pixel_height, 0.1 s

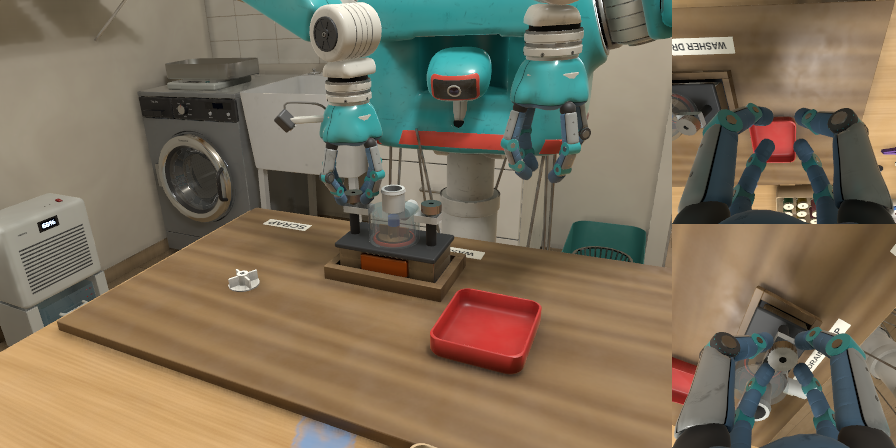R 8 254 724, -1 100 0, 72 1 69, 31, tips 0 -22 123, 22 0 123, 0 22 123, -22 0 123. L 234 202 625, 1 100 1, 97 -1 25, 31, tips 0 22 123, 22 0 123, 0 -22 123, -22 0 123. Base. Camera 383, -3 38 92, 100 7 0

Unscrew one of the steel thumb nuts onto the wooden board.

R352191129500500500499t500502500i498500500m500498500r502500500 L542166181500500500501t500500500i500500500m500500500r500500500 B500500500
